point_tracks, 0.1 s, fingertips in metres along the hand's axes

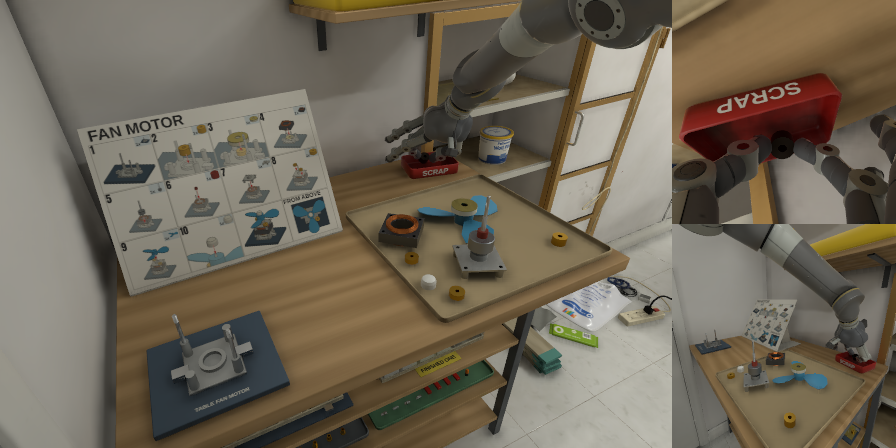R 236 -183 1072, -20 42 89, -98 -18 -13, 21, tips 0 -25 175, 30 94 176, 0 20 178, -30 98 175. Base. Camera 488, -5 -84 -55
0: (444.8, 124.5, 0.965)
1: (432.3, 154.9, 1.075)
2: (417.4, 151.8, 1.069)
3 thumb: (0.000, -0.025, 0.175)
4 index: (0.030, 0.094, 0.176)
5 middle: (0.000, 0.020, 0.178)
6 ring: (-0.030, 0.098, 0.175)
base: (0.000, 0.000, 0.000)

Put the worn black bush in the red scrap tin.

0: (444.2, 127.2, 0.969)
1: (429.1, 156.6, 1.077)
2: (419.6, 154.6, 1.073)
3 thumb: (0.000, -0.019, 0.174)
5 middle: (0.000, 0.010, 0.174)
